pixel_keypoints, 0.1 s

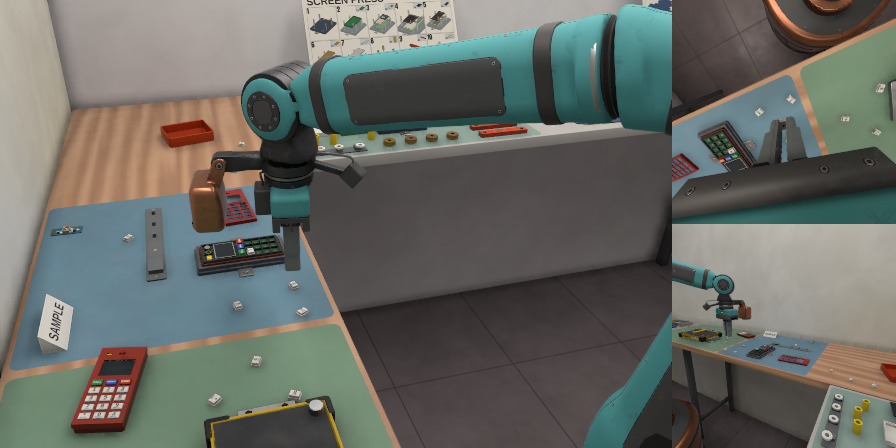R -60 47 863, 0 87 49, 9 49 -87, 8. Camera 1372, 0 -87 -49

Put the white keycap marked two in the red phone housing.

R443422523448530519446544524
